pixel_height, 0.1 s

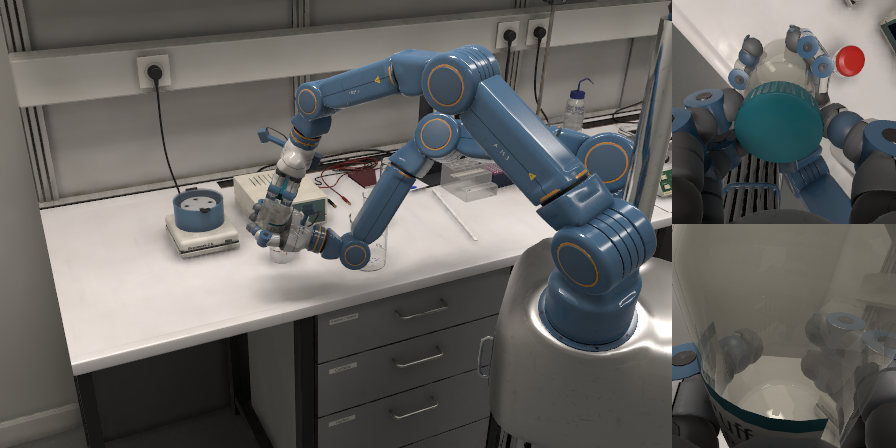R -159 699 1361, -94 -34 -2, 7 -24 97, 26, tips 0 -26 115, 16 23 116, -15 23 116. L -98 606 1341, -33 92 22, 21 -15 97, 45, tips 0 33 116, 16 -34 117, -16 -34 117. Camera 882, 0 46 89, 100 -1 0

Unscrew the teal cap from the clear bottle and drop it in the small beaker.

R258220183500500500485t500516492i501490496m501489495 L286181284500500500485t500483493i487516494m511514495
